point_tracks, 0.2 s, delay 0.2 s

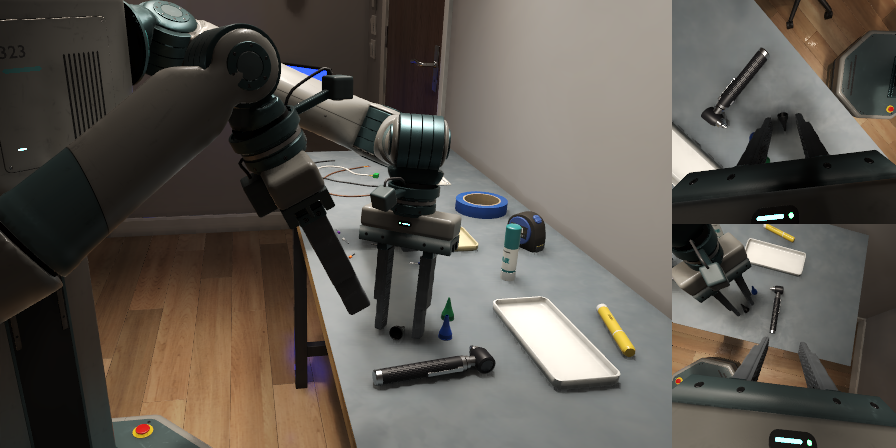R 12 66 659, 41 80 44, 25 36 -90, 56. L 90 141 864, -7 97 25, -90 -17 40, 44. Camera 467, 1 -93 -37
0: (297.6, 193.2, 0.607)
1: (336.6, 269.3, 0.693)
2: (355.6, 300.9, 0.625)
10: (407.2, 241.5, 0.834)
11: (377.8, 317.2, 0.877)
12: (420.2, 327.7, 0.851)

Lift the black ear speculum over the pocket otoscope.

0: (297.6, 193.1, 0.607)
1: (336.6, 269.3, 0.693)
2: (355.6, 300.8, 0.625)
10: (407.1, 242.8, 0.835)
11: (377.8, 318.5, 0.877)
12: (420.2, 329.0, 0.852)
